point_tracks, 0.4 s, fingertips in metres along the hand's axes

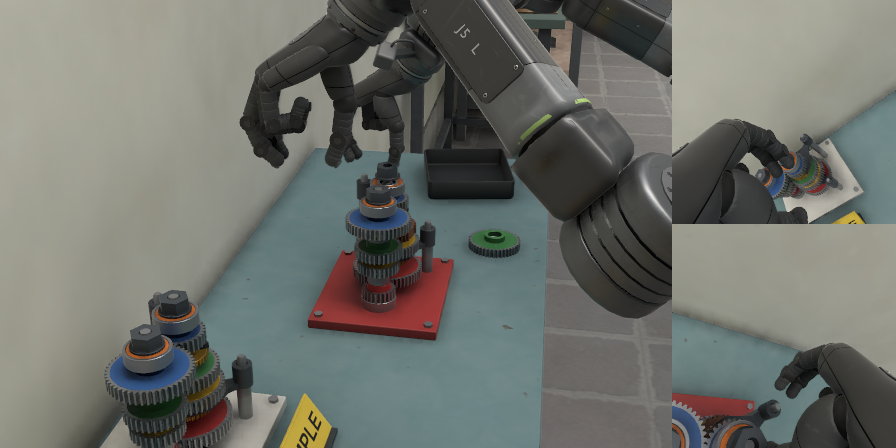R 48 -94 1223, 3 91 42, -79 -24 57, 49, tips 11 13 124, 24 77 125, 6 77 125, -10 40 66, -21 39 60. L -30 -70 854, 2 91 42, 97 7 -22, 38, tips 15 -20 124, 24 -73 125, 6 -73 125, -10 -40 66, -22 -39 60. Base. Camera 1435, -2 -91 -42
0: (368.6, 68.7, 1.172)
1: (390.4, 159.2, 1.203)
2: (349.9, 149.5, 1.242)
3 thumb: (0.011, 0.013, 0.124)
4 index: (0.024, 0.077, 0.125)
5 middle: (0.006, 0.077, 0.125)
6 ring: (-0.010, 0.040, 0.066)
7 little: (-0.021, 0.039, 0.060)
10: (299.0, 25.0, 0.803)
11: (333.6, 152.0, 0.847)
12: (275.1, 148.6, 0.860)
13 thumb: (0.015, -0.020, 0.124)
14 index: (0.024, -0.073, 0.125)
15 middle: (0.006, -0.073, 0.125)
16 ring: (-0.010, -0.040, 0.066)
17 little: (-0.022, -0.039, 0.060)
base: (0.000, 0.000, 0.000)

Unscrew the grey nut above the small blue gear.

0: (357.5, 73.4, 1.153)
1: (377.0, 164.8, 1.186)
2: (341.2, 155.8, 1.220)
3 thumb: (0.018, 0.021, 0.124)
6 ring: (-0.010, 0.040, 0.065)
7 little: (-0.022, 0.039, 0.060)
10: (297.5, 26.4, 0.803)
11: (332.0, 153.4, 0.847)
12: (273.8, 150.0, 0.859)
14 index: (0.024, -0.073, 0.126)
17 little: (-0.021, -0.039, 0.060)
